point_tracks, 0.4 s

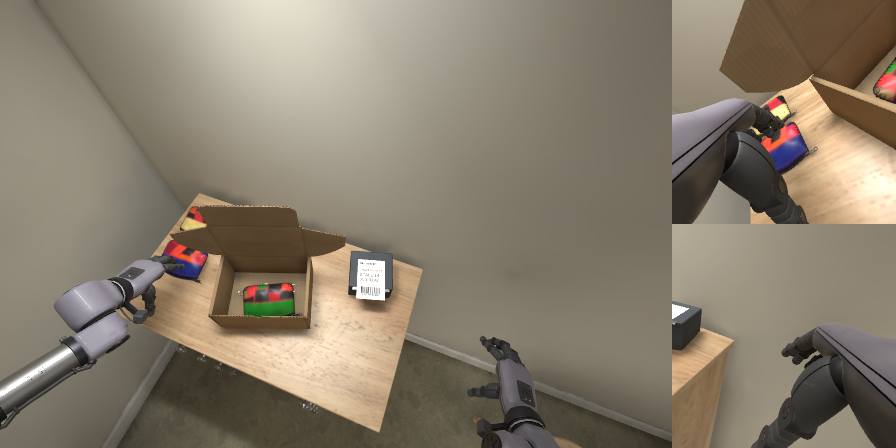R 324 321 730, -18 15 97, 41 -89 22, 96, tips 15 -12 123, 26 105 124, 5 106 125, -16 106 122, -40 102 103. L -432 163 821, -4 50 87, -24 84 -49, 96, tips 11 16 121, 27 -112 122, 5 -111 124, -17 -112 120, -36 -87 110. Base. Camera 1765, 0 -52 -85
0: (518.3, 383.3, 0.613)
1: (471.3, 391.8, 0.717)
2: (487.3, 341.0, 0.743)
3: (0.015, -0.012, 0.123)
4: (0.026, 0.105, 0.124)
5: (0.005, 0.106, 0.125)
6: (-0.016, 0.106, 0.122)
7: (-0.040, 0.102, 0.103)
10: (141.4, 270.0, 0.717)
11: (152.2, 309.8, 0.793)
12: (175.2, 266.8, 0.850)
13: (0.011, 0.016, 0.121)
14: (0.027, -0.112, 0.122)
15: (0.005, -0.111, 0.124)
16: (-0.017, -0.112, 0.120)
17: (-0.036, -0.087, 0.110)
base: (0.000, 0.000, 0.000)

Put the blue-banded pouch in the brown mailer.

0: (518.4, 383.0, 0.613)
1: (471.4, 391.5, 0.717)
2: (487.4, 340.7, 0.743)
10: (145.0, 246.6, 0.789)
11: (150.9, 283.2, 0.867)
12: (175.7, 246.4, 0.921)
13: (0.011, 0.016, 0.122)
